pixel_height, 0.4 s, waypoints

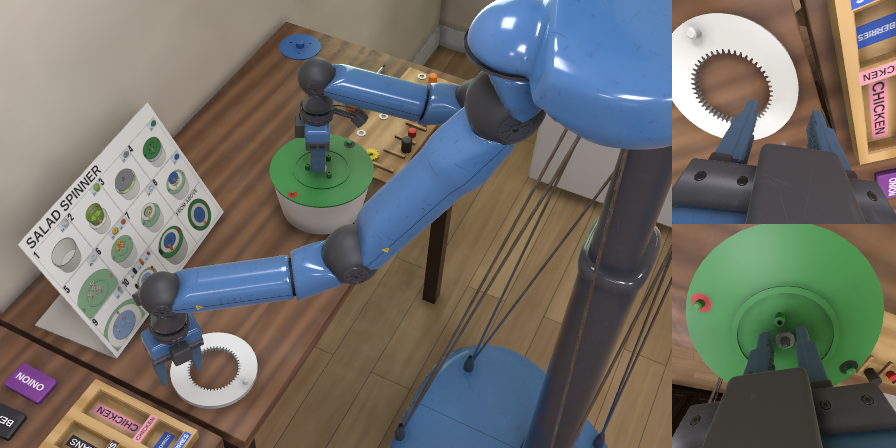R -34 1320 1380, 0 100 0, -1 0 100, 27. L -283 1401 915, 0 100 0, -86 0 -51, 56. Base. Camera 1458, 0 74 67, 100 0 0

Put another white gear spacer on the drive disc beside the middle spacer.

R328132170500500500506 L178368057 B500500500
